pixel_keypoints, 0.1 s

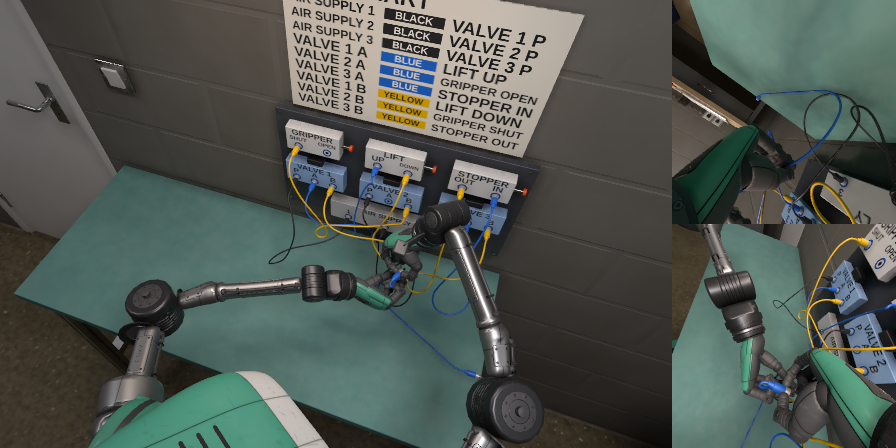R 138 111 1008, 10 82 57, -63 -39 67, 1, tips 17 35 106, 19 57 107, 6 45 63, -10 43 56, -22 41 51. L 144 120 1087, 74 -49 46, -50 -86 -11, 0, tips 15 -41 126, 24 -49 125, 6 -50 127, -10 -41 66, -22 -39 60. Base. Camera 1104, -1 -59 -80

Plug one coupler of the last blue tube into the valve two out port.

R562508500566578502561573498t500508497i502490494m500500500r500500500l501500501 Lt500492497i499505498m500504497r500500500l500500499
